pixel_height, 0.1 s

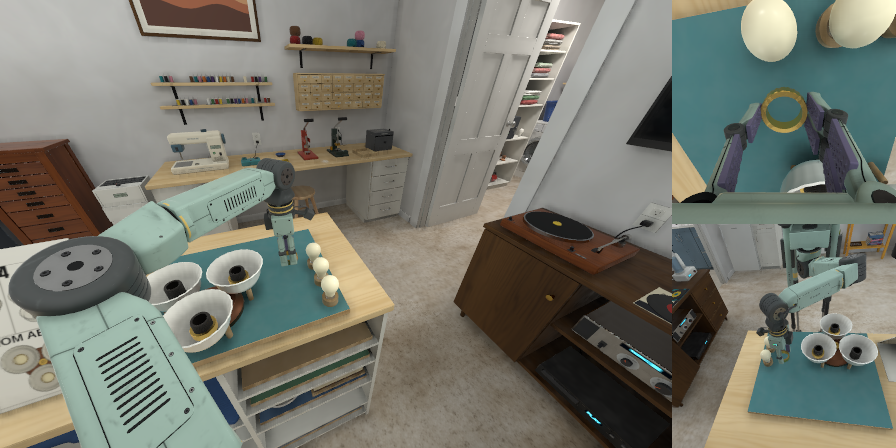R -143 433 517, 1 100 0, 22 0 -98, 50. Base. Camera 529, 0 54 84, 100 0 0

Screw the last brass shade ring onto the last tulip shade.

R281244133499444500490 B500500500
